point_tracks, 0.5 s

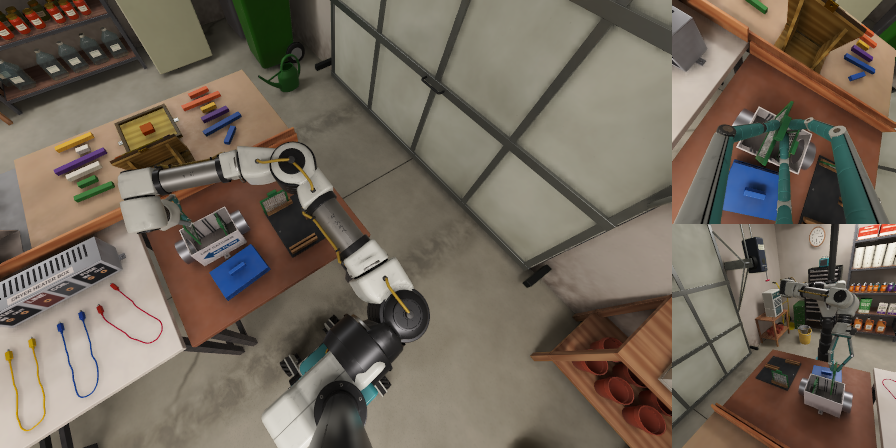R -514 -31 918, -27 -4 96, 85 -49 22, 14, tips 0 -13 201, 12 7 201, -11 7 201. Camera 1889, 0 -44 -90
0: (166.5, 213.9, 0.802)
1: (172.6, 215.9, 0.914)
2: (182.6, 211.0, 0.921)
3: (0.000, -0.013, 0.201)
4: (0.012, 0.007, 0.201)
5: (-0.011, 0.007, 0.201)

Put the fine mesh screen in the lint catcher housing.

0: (165.9, 217.5, 0.815)
1: (173.2, 218.3, 0.927)
2: (179.1, 215.2, 0.932)
3: (0.000, -0.005, 0.199)
4: (0.006, 0.002, 0.199)
5: (-0.006, 0.002, 0.199)
